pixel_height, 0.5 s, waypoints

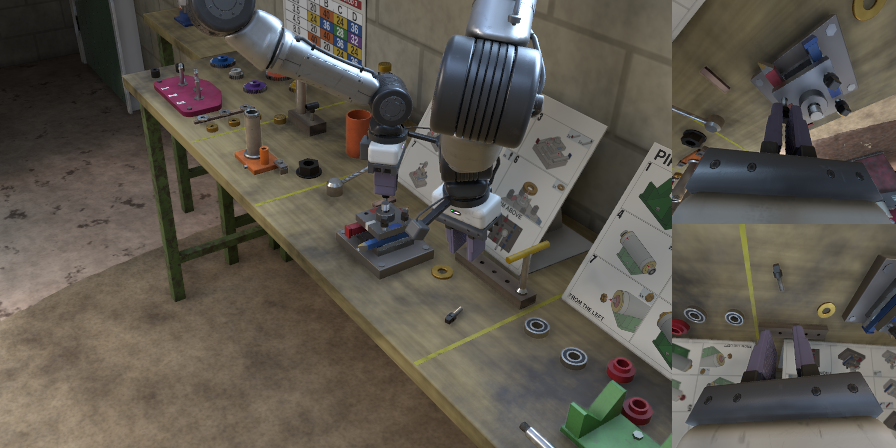R 204 679 972, 12 99 12, -73 1 68, 24. L 88 700 1196, 0 100 0, -24 0 -97, 9. Base. Camera 818, 0 55 84, 100 1 0

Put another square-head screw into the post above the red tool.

R464258112495499504500 L385191105500504500491 B500500500
